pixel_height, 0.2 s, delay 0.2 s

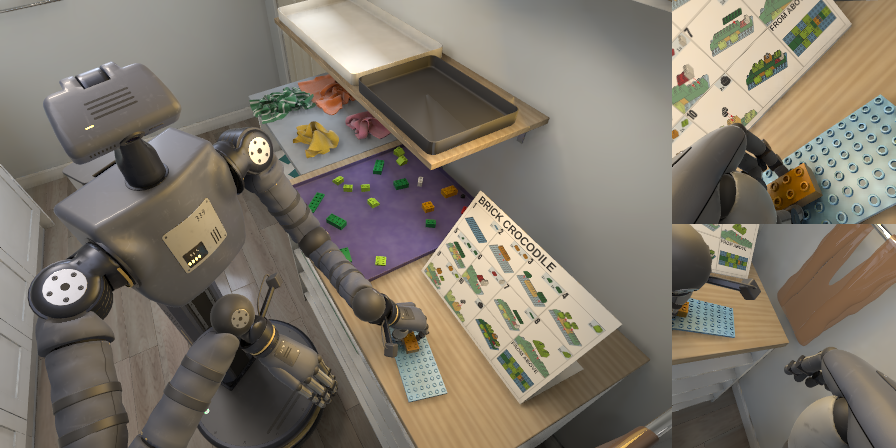R -116 772 297, 0 100 0, 92 0 -40, 96, tips 15 -12 123, 21 106 124, 4 106 125, -13 107 122, -28 104 102. L 121 948 447, -1 100 0, -97 -1 -22, 17, tips 14 -25 124, 15 -70 125, 6 -45 63, -10 -43 56, -22 -42 51. Base. Camera 976, -5 74 67, 100 7 0

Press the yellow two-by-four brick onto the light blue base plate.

R305373204500500500500 L398331051498501510510t501507500i500496500m500500506r500502506l500501503 B500500500
